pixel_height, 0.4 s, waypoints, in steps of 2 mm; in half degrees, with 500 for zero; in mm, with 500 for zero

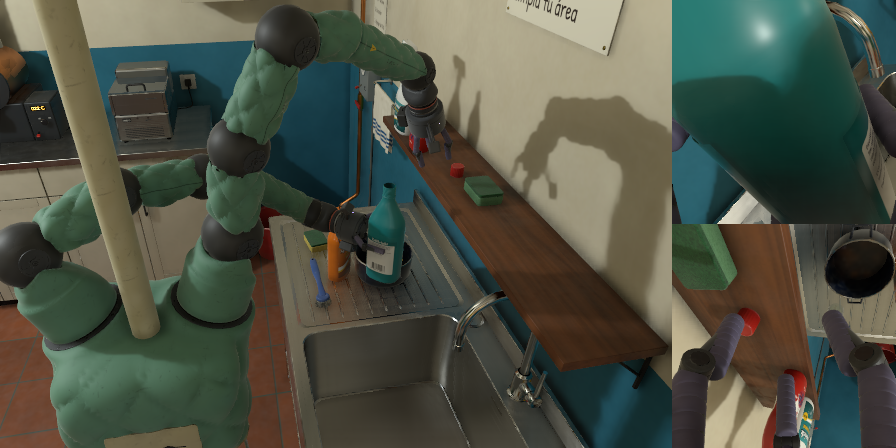R 233 536 1114, 28 91 31, -77 41 -50, 61. L 143 732 1029, 85 0 -52, -52 0 -85, 96. Camera 1970, 0 55 83, 100 0 0

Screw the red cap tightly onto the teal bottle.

R454140717464417488496 L393240619500500500470
